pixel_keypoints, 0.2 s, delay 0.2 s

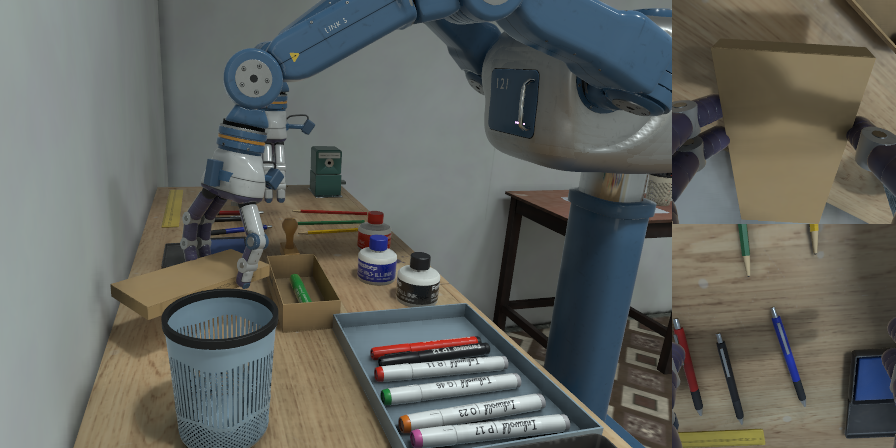R -129 -77 1016, -5 95 31, 22 31 -92, 126, tips 0 -75 146, 12 74 147, -12 74 147. L -150 51 665, -21 97 16, 76 26 -60, 74, tips 0 48 146, 12 -43 146, -12 -43 147. Camera 330, 4 -95 -30

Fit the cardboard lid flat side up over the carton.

R434350500431428500437456500i500500500m500500500 L403413529417556543367538500t500483499i500513499m500513499
